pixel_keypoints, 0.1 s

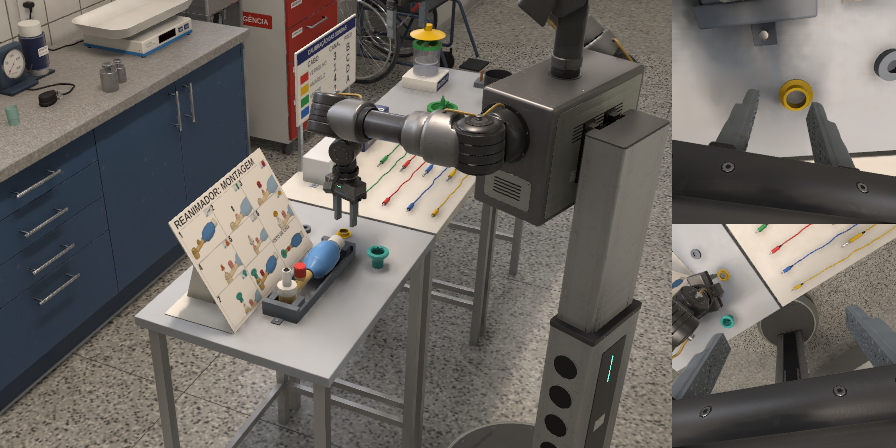R 186 -510 2288, 0 86 51, 72 -36 60, 110. L 26 -15 2369, 1 86 51, -71 -35 61, 46. Camera 1265, 0 -86 -51

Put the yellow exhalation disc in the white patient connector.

R572142500553215500586198500 L508437512499488512516501512
